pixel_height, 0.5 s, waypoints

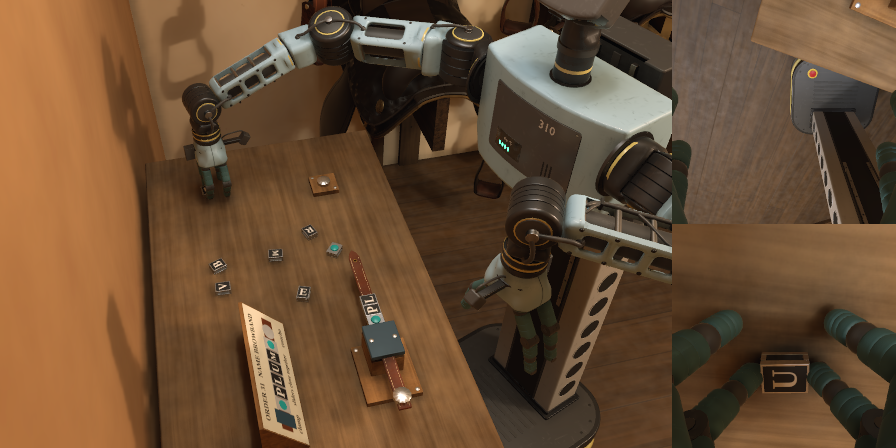R -289 1048 1207, 0 100 0, 35 0 -94, 44, tips 19 -30 131, 19 30 131, -19 21 134, -19 -20 134. L 231 802 613, 0 100 0, -54 0 84, 112, tips 19 66 131, 19 -66 131, -19 -66 131, -19 66 131. Base. Camera 1071, -1 70 72, 100 1 0

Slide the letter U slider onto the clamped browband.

R262192056500436499499t500500500i500500500m500489498r500511497 L507325269 B500500500
